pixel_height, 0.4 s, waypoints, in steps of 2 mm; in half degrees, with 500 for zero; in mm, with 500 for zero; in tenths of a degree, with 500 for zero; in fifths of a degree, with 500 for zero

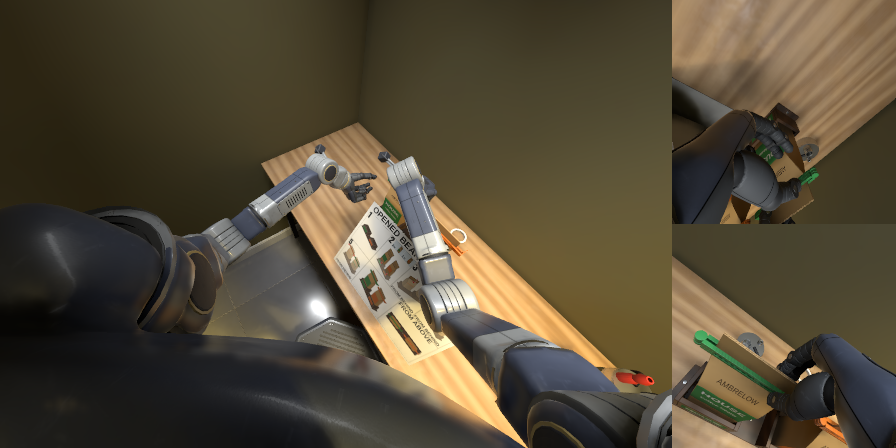R 252 617 440, 1 100 -1, 84 0 55, 10, tips 18 34 126, 24 59 127, 7 58 126, -10 41 59, -22 41 54. L 116 598 500, 89 23 38, 23 -97 5, 32, tips 14 -23 124, 23 -70 125, 6 -70 125, -10 -40 66, -22 -39 59. Base. Head 17 61. Camera 1620, 0 87 49, 100 0 0

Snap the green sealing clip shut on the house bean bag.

R411196510500500500514t499492499i500508500m500509500r500500502l500500500 L361180522500500500501t500500500i500500499m500500500r500500500l500500500 B500500500
